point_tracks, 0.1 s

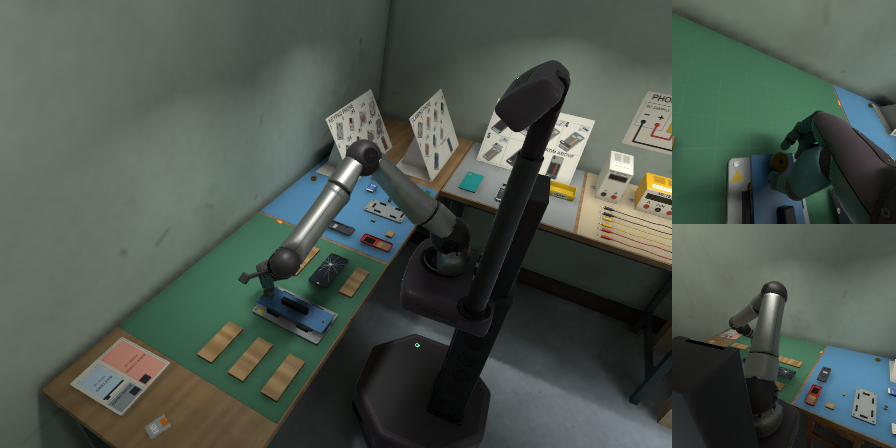R -207 198 1289, -5 78 62, -48 -57 67, 21, tips 15 22 124, 15 71 125, 7 45 70, -10 41 61, -22 40 56. Base. Camera 1012, 5 -78 -62
0: (264.0, 260.1, 1.214)
1: (268.6, 293.8, 1.276)
2: (263.5, 284.7, 1.303)
3: (0.015, 0.022, 0.124)
4: (0.015, 0.071, 0.125)
5: (0.007, 0.045, 0.070)
6: (-0.010, 0.041, 0.061)
7: (-0.022, 0.040, 0.056)
base: (0.000, 0.000, 0.000)

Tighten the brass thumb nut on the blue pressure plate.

0: (264.3, 260.4, 1.214)
1: (271.8, 292.2, 1.282)
2: (260.7, 286.8, 1.296)
4: (0.015, 0.072, 0.126)
5: (0.007, 0.045, 0.071)
6: (-0.010, 0.040, 0.065)
7: (-0.021, 0.039, 0.058)
